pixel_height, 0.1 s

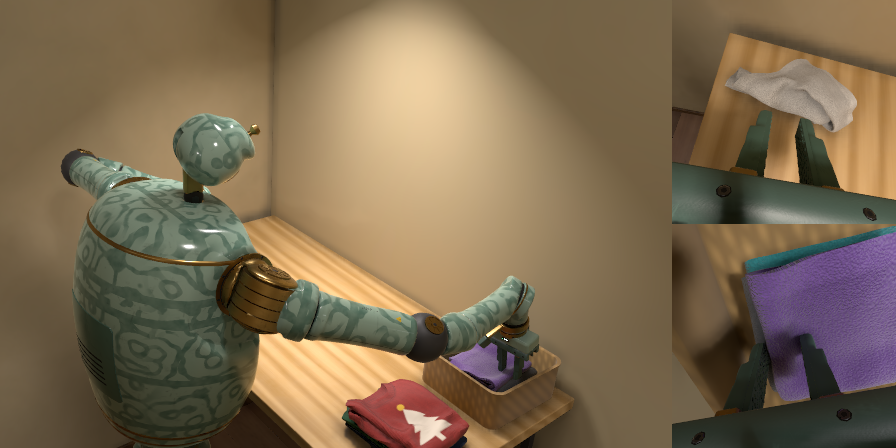R 452 960 1332, 15 98 13, -69 1 73, 30. L -408 893 1818, -40 72 57, 79 -6 61, 24. Base. Camera 1041, 2 42 91, 100 -6 0

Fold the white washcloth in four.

R509367083500500500500 L173230148 B500500500
